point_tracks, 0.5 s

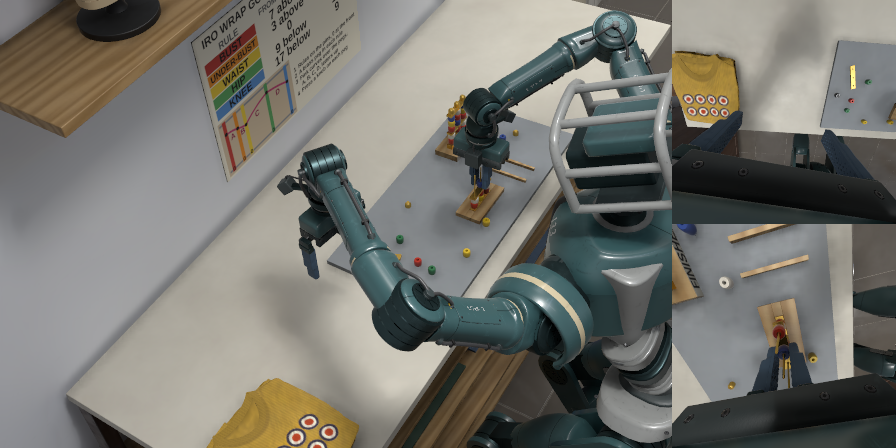R 318 -95 1995, 10 68 72, 82 35 -44, 16. L 1 49 1624, 10 69 72, 68 -58 46, 110. Base. Camera 2289, -10 -69 -72
0: (480.4, 138.7, 1.908)
1: (472.2, 177.1, 2.003)
2: (486.8, 182.4, 1.987)
10: (328.4, 203.2, 1.537)
11: (359.7, 229.2, 1.654)
12: (310.5, 272.1, 1.594)
base: (0.000, 0.000, 0.000)

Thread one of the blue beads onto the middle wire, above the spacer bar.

0: (480.5, 140.6, 1.912)
1: (469.3, 177.7, 2.010)
2: (489.9, 185.3, 1.987)
10: (328.5, 203.2, 1.538)
11: (359.7, 229.3, 1.654)
12: (310.5, 272.2, 1.594)
